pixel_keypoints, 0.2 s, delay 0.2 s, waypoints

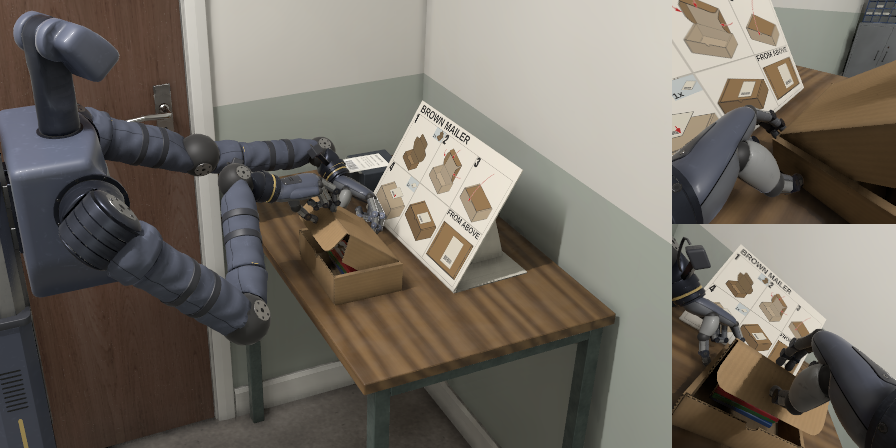R -31 -26 2029, 47 66 59, 80 -60 3, 29, tips 15 26 124, 24 70 125, 6 71 125, -10 40 64, -21 39 58. L 50 15 2196, -5 98 -18, -96 1 28, 60, tips 15 -10 124, 23 -85 125, 7 -84 125, -10 -40 66, -21 -40 59. Base. Camera 1140, 0 -87 -49

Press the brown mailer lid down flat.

R462435506481500506497482506t500501500i500496499m500498499r500500497l501500497 L523433499503508500539508499t500501500i500500499m500500500r500500499l500500500 B500500500
